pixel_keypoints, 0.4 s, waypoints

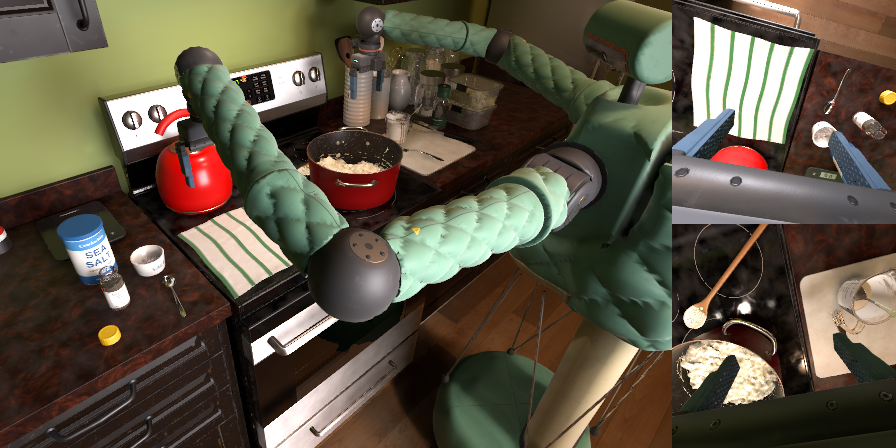R 100 -436 1402, -2 81 59, 74 -39 55, 110. L -255 -111 907, -2 81 59, -74 38 -56, 110. Camera 1628, 2 -81 -59

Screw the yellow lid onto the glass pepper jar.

R532244499515308499543295500 L313421437295519440356481445
